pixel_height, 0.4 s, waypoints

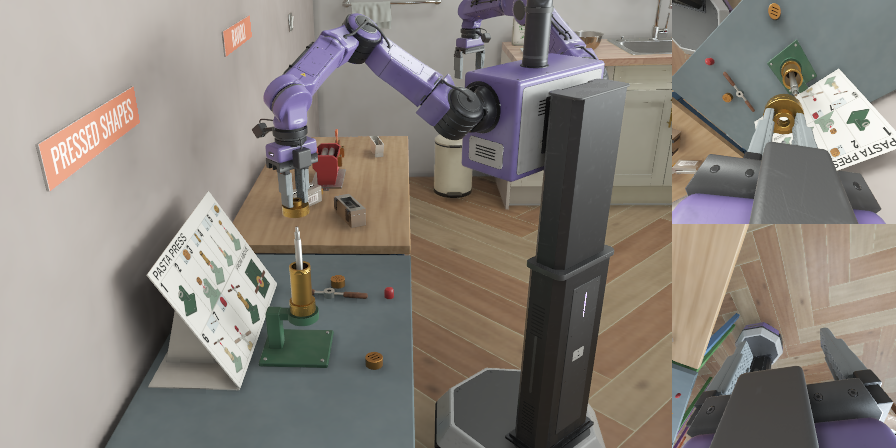R 449 495 2322, 0 100 0, 81 0 59, 94. L -107 511 1253, 0 100 1, -78 0 -63, 28. Base. Camera 873, -2 42 91, 100 4 0

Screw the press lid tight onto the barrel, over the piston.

R468072377 L294205354499484500490 B500500500
